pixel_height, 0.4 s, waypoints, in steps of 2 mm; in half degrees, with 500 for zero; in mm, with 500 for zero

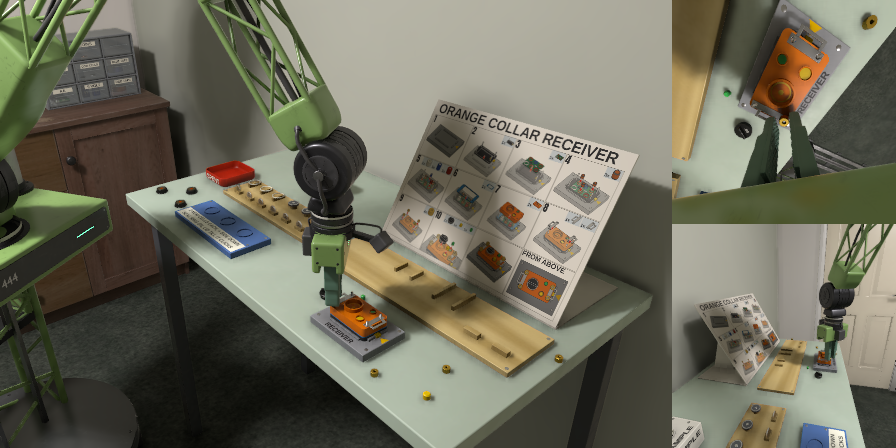R -10 548 786, 0 100 0, -13 0 -99, 16. Camera 1410, -1 46 89, 100 1 0

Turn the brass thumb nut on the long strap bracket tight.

R333299433500438500500
